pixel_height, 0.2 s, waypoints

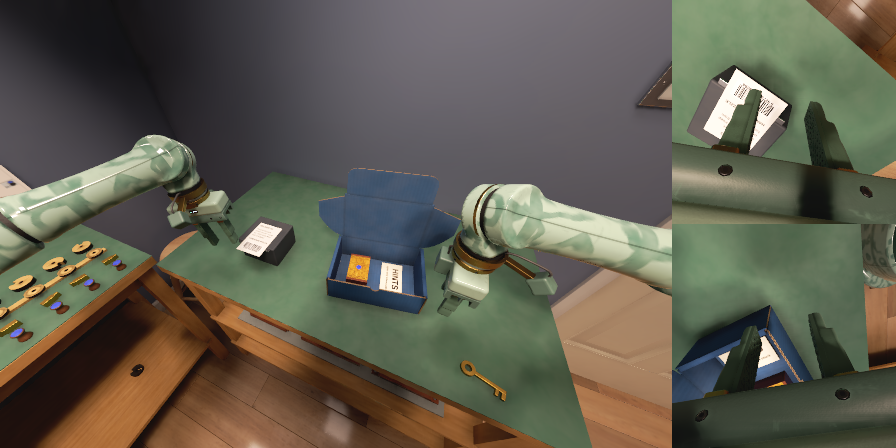R 212 394 221, 0 100 0, -44 0 -90, 44. L -273 394 377, 15 99 1, -99 15 1, 40. Base. Camera 541, 0 68 74, 100 0 0

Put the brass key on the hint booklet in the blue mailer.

R446297147500500500500 L223238147500500500500 B482504443
